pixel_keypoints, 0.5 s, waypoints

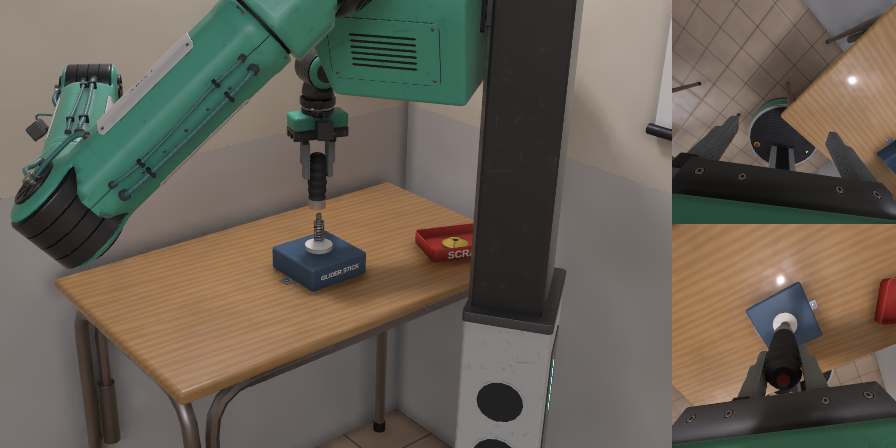R -36 -104 1831, -1 91 40, 93 -14 34, 37. L -351 -3 1414, -1 91 41, 31 -38 87, 110. Base. Camera 869, 1 -91 -41

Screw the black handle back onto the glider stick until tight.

R483338499477427502487425495 L262384500292472500247521500 B500500500
